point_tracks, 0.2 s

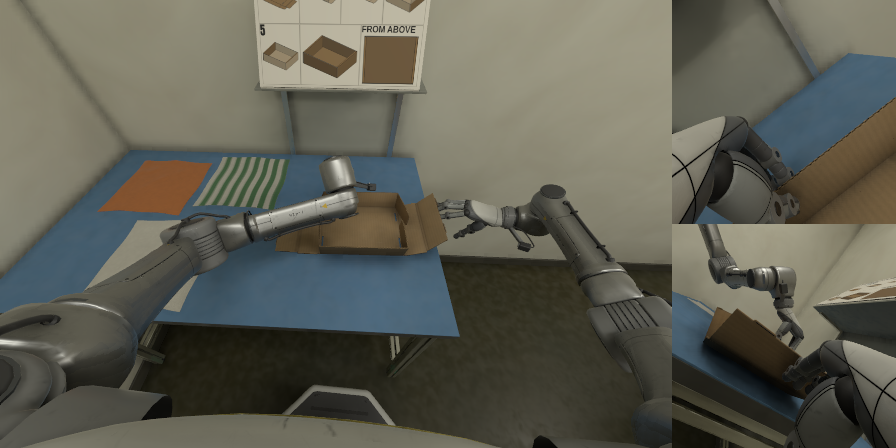R 347 8 780, -60 36 72, -74 -59 -33, 104, tips 9 -10 133, 25 112 135, 7 112 135, -12 113 132. L 32 -95 814, 2 55 84, -9 83 -54, 0, tips 17 -42 133, 25 -55 135, 4 -54 134, -11 -54 131. Base. Head 5 50. Camera 1414, 0 -64 -77
0: (484.6, 210.5, 0.694)
1: (456.8, 236.7, 0.801)
2: (433.2, 213.8, 0.760)
3: (0.009, -0.010, 0.133)
4: (0.025, 0.112, 0.135)
5: (0.007, 0.112, 0.135)
6: (-0.012, 0.113, 0.132)
10: (345.6, 167.3, 0.714)
11: (344.6, 196.5, 0.809)
12: (345.1, 191.8, 0.819)
13: (0.017, -0.042, 0.133)
14: (0.025, -0.055, 0.135)
15: (0.004, -0.054, 0.134)
16: (-0.011, -0.054, 0.131)
base: (0.000, 0.000, 0.000)
head: (0.086, 0.871)

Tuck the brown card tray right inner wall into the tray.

0: (484.5, 210.6, 0.695)
1: (456.4, 236.5, 0.801)
2: (433.1, 213.6, 0.760)
3: (0.009, -0.007, 0.133)
4: (0.025, 0.111, 0.135)
5: (0.007, 0.111, 0.135)
6: (-0.012, 0.112, 0.132)
10: (345.7, 168.6, 0.717)
11: (344.6, 197.7, 0.812)
12: (345.0, 193.0, 0.823)
13: (0.017, -0.075, 0.116)
14: (0.020, -0.035, 0.125)
15: (0.006, -0.044, 0.128)
16: (-0.011, -0.046, 0.128)
